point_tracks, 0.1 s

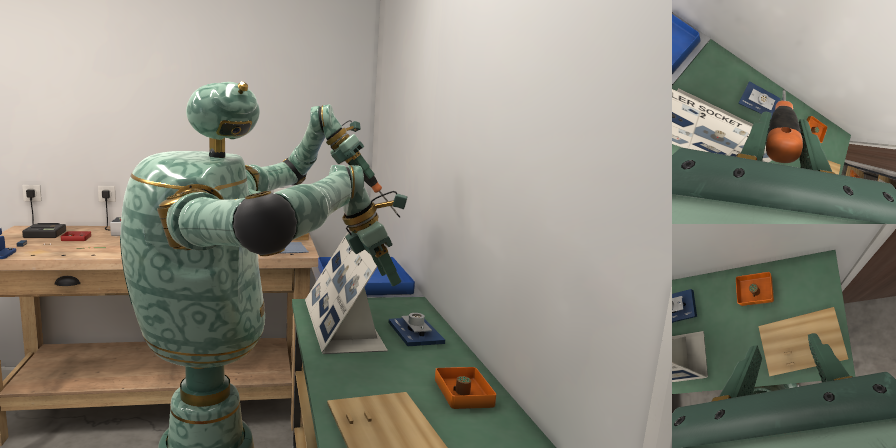R 109 102 1105, 43 85 30, 23 21 -95, 59. L 91 -144 1592, 62 77 15, 37 -13 -92, 33. Base. Camera 686, 4 -98 -21
0: (363.5, 223.0, 1.069)
1: (382.0, 267.1, 1.142)
2: (394.3, 278.7, 1.067)
10: (340.6, 142.1, 1.575)
11: (369.5, 172.4, 1.568)
12: (362.0, 176.1, 1.616)
base: (0.000, 0.000, 0.000)

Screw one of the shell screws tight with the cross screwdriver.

0: (363.6, 223.0, 1.069)
1: (382.0, 267.2, 1.142)
2: (394.3, 278.7, 1.067)
10: (345.1, 146.5, 1.578)
11: (370.4, 178.6, 1.588)
12: (367.2, 180.0, 1.606)
